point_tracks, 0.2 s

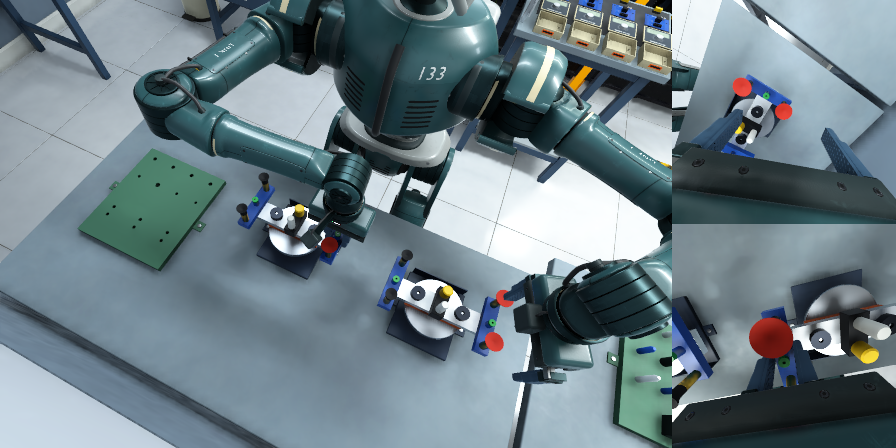R 3 27 710, -7 45 89, -90 -41 14, 25. L 279 170 540, -5 45 89, -11 88 -45, 110. Base. Camera 757, 6 -46 -89
0: (341.6, 207.0, 0.604)
1: (346.6, 240.9, 0.707)
2: (326.4, 231.6, 0.714)
10: (566.2, 316.8, 0.433)
11: (522.4, 379.7, 0.510)
12: (511.6, 292.3, 0.570)
base: (0.000, 0.000, 0.000)

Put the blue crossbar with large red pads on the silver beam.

0: (341.1, 207.6, 0.607)
1: (343.7, 240.1, 0.711)
2: (328.5, 233.1, 0.716)
10: (566.2, 316.7, 0.433)
11: (522.4, 379.6, 0.510)
12: (511.6, 292.3, 0.570)
